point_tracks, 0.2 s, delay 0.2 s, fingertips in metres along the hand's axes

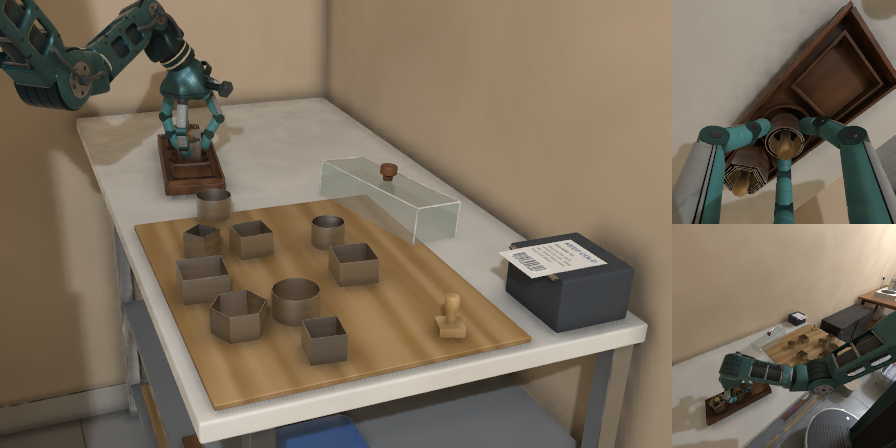R -272 -149 1538, -3 91 42, -89 17 -43, 40, tips 0 -27 152, 25 14 152, -25 14 152. Camera 541, 2 -91 -40
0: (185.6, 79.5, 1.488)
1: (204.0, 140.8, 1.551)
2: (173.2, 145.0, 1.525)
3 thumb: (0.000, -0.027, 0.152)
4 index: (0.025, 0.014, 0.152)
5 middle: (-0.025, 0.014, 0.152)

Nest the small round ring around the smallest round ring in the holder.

0: (185.5, 70.6, 1.481)
1: (205.8, 132.4, 1.545)
2: (171.2, 136.8, 1.517)
3 thumb: (0.000, -0.031, 0.152)
4 index: (0.028, 0.016, 0.152)
5 middle: (-0.028, 0.016, 0.153)
